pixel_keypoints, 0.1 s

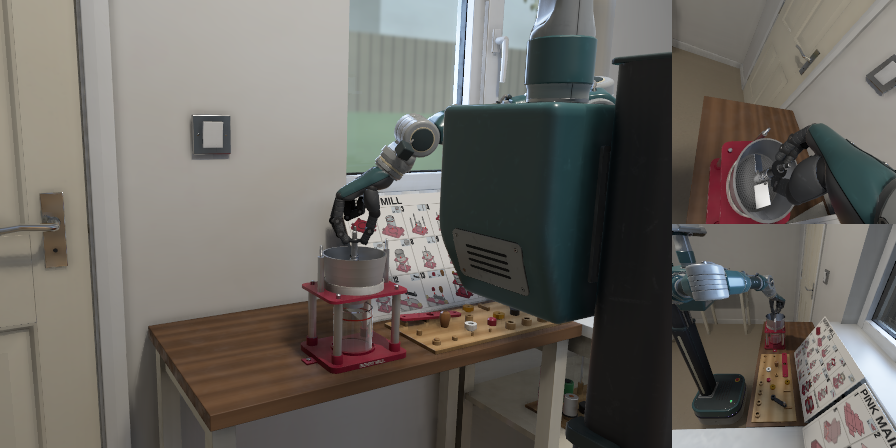R 36 25 1082, -4 99 16, -99 -6 13, 19, tips 15 30 124, 24 64 126, 6 63 125, -10 43 56, -22 42 51. Base. Camera 445, 2 -98 -18

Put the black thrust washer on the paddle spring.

R520430501524524502512523500t500509498i499496499m500496499r500500500l501499501
